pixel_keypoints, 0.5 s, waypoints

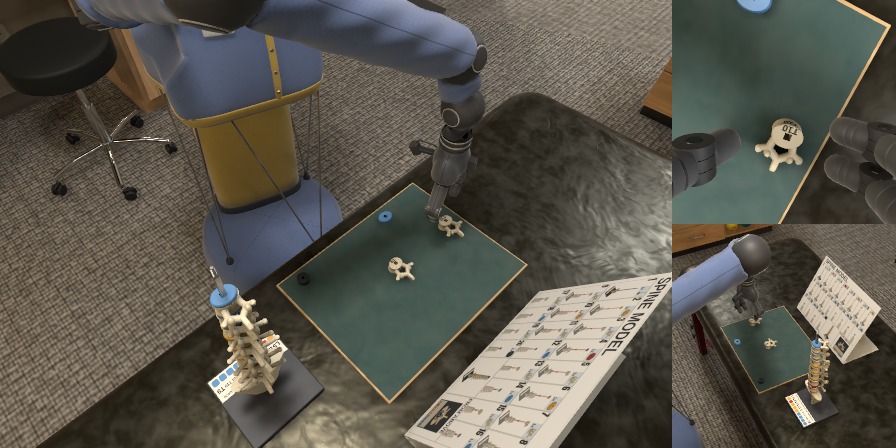R 234 -48 1023, 4 60 80, 46 -73 51, 64, tips 0 -44 171, 15 43 172, -15 42 172. Base. Camera 1551, -3 -61 -79

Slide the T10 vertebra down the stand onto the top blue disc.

R614439547600508545611473540t500499500i500500500m500500500 B500500500
